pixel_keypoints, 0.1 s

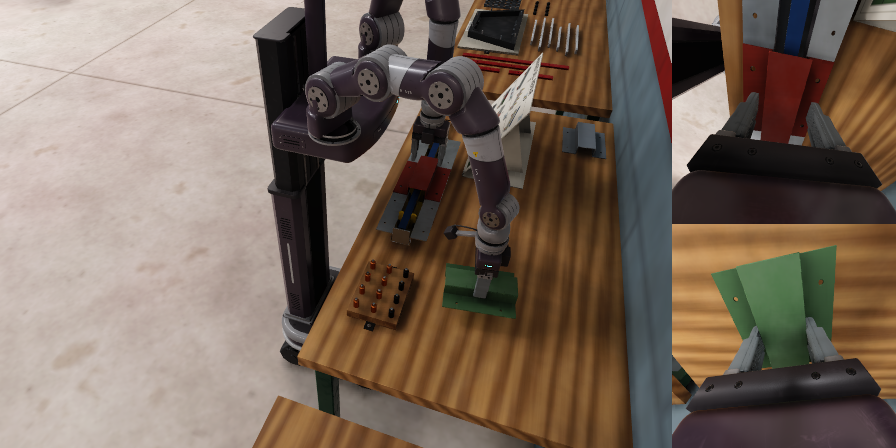R 342 137 1147, 3 74 68, 23 -66 71, 57. L 271 -195 1439, 2 73 68, 93 24 -28, 68. Base. Camera 1855, -2 -73 -68

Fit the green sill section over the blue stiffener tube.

R648497490640568493637537488 L598327520610384518577375520 B500500500
